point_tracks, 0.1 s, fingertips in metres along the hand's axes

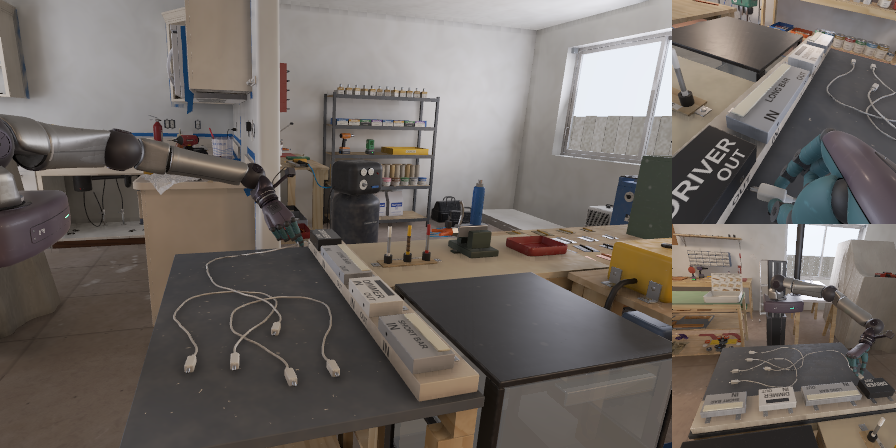R -107 51 1183, 41 83 38, 36 24 -90, 1, tips 15 36 124, 17 60 125, 7 45 63, -10 43 56, -22 42 51. Base. Camera 394, 3 -97 -25
0: (278.6, 205.4, 1.137)
1: (296.9, 239.7, 1.193)
2: (298.9, 241.7, 1.174)
3 thumb: (0.015, 0.036, 0.124)
4 index: (0.017, 0.060, 0.125)
5 middle: (0.007, 0.045, 0.063)
6 ring: (-0.010, 0.043, 0.056)
7 little: (-0.022, 0.042, 0.051)
base: (0.000, 0.000, 0.000)

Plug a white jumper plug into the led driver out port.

0: (280.2, 205.0, 1.143)
1: (299.0, 239.6, 1.194)
2: (300.3, 241.5, 1.175)
3 thumb: (0.017, 0.049, 0.119)
4 index: (0.019, 0.046, 0.120)
5 middle: (0.007, 0.044, 0.063)
7 little: (-0.021, 0.042, 0.051)
